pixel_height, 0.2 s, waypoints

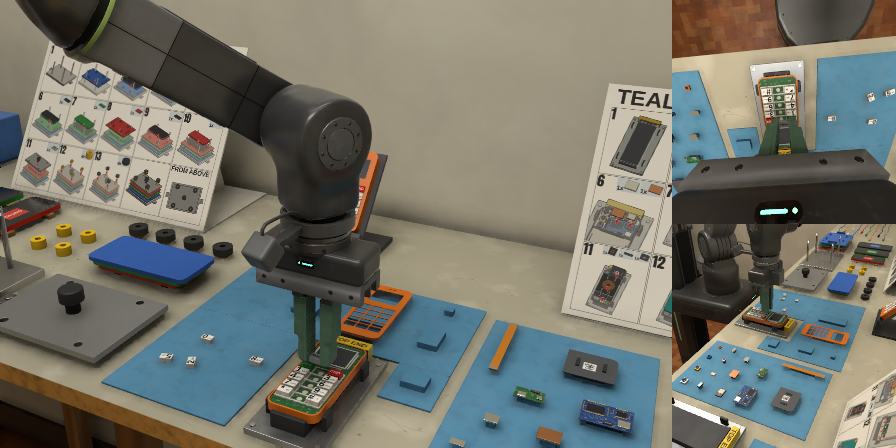R -14 398 598, 0 100 0, -90 0 44, 13. Camera 454, 0 40 92, 100 -1 0

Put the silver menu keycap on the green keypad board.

R321349055500500499495
